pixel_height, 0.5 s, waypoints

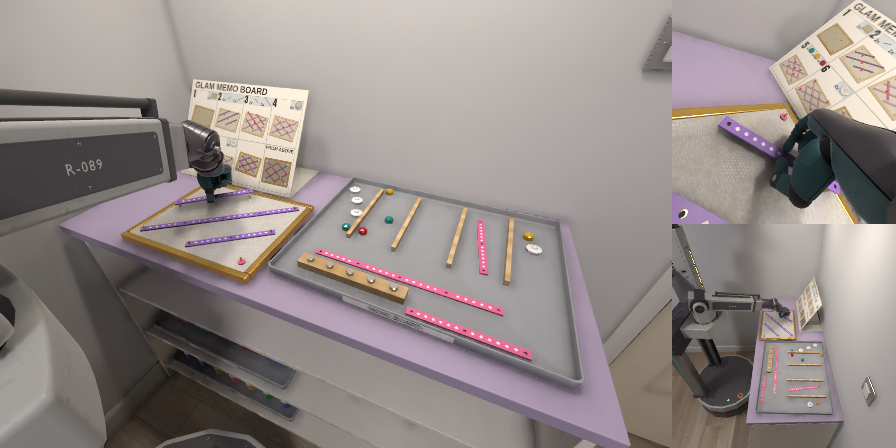R -335 425 713, -6 100 -1, -21 0 98, 0, tips 18 35 105, 19 59 103, 7 33 75, -8 29 69, -17 31 60. Base. Camera 458, -1 58 81, 100 1 0

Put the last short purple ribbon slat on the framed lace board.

R212198032499506502501t501503497i500497498m500500500r500500499l501500501 B500500500
